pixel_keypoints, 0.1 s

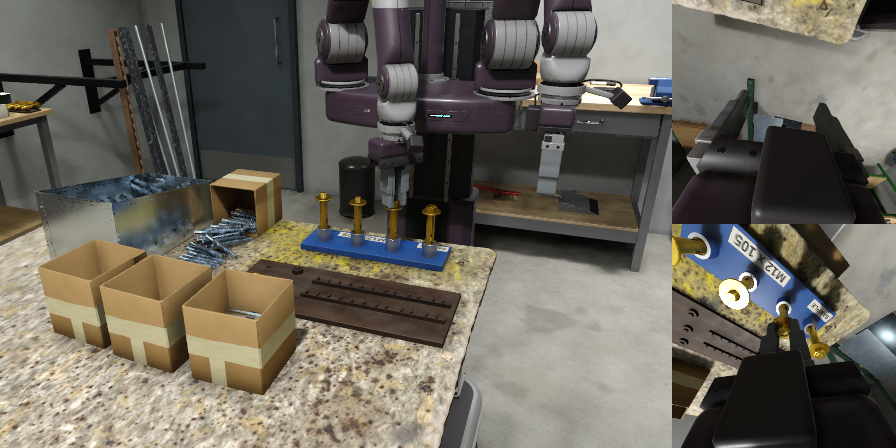R 114 -49 1085, 1 92 39, 89 -19 42, 18. L 351 -78 916, 1 92 39, 37 -37 85, 94. Base. Camera 509, -2 -92 -39

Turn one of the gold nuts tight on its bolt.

R558372500547465498567458502 L720320500 B500500500
